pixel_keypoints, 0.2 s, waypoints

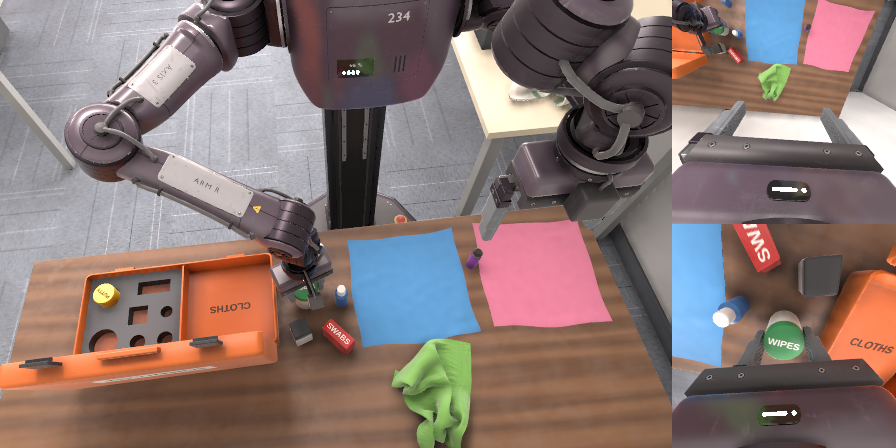R -64 138 954, 2 51 86, -89 40 -21, 53. L 230 -2 514, 2 50 86, 99 -11 4, 110. Base. Camera 939, -2 -51 -86

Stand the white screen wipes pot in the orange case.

R464557489484584490454605491 L749396500756487500645506500 B500500500
